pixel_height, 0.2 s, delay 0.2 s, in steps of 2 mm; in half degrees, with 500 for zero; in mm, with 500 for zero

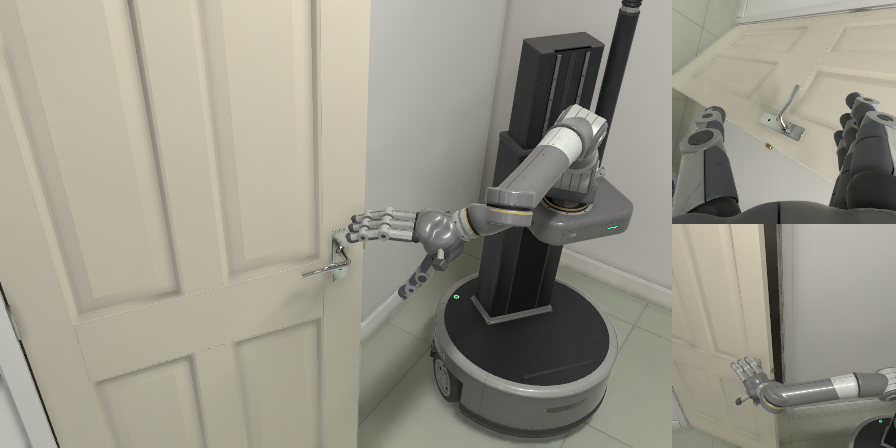R 98 908 1128, -80 58 16, -56 -82 11, 152, tips 0 -93 176, 30 90 178, 0 91 178, -30 90 178. Camera 1934, 0 59 81, 100 0 0

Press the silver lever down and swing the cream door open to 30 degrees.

done
